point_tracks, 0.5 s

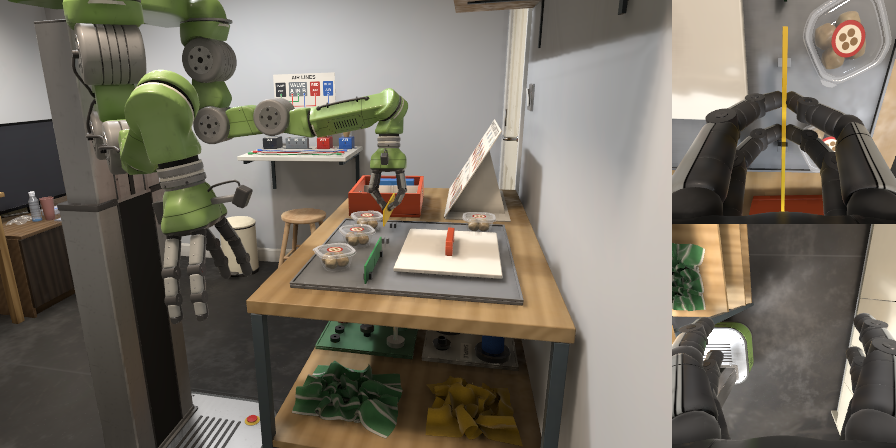R -171 90 686, 20 95 24, -21 28 -94, 126, tips 18 -74 147, 18 74 147, -18 74 147, -18 -74 147. L 137 -49 1282, 0 99 14, -97 -3 25, 0, tips 18 6 145, 18 -7 146, -18 -6 146, -18 7 146. Base. Camera 412, -3 -96 -28
0: (190.2, 205.3, 0.658)
1: (234.5, 268.2, 0.755)
2: (187.7, 310.3, 0.618)
3: (0.018, -0.074, 0.147)
4: (0.018, 0.074, 0.147)
5: (-0.018, 0.074, 0.147)
6: (-0.018, -0.074, 0.147)
10: (387.7, 158.3, 1.265)
11: (383.3, 204.3, 1.285)
12: (390.8, 204.5, 1.280)
13: (0.018, 0.006, 0.145)
14: (0.018, -0.007, 0.146)
15: (-0.018, -0.006, 0.146)
16: (-0.018, 0.007, 0.146)
base: (0.000, 0.000, 0.000)

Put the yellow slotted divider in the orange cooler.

0: (190.2, 205.1, 0.658)
1: (234.6, 268.0, 0.755)
2: (187.8, 310.0, 0.618)
10: (387.4, 134.7, 1.361)
11: (383.4, 177.8, 1.381)
12: (390.5, 177.9, 1.376)
13: (0.018, -0.020, 0.129)
14: (0.018, 0.031, 0.118)
15: (-0.018, 0.031, 0.117)
16: (-0.018, -0.031, 0.118)
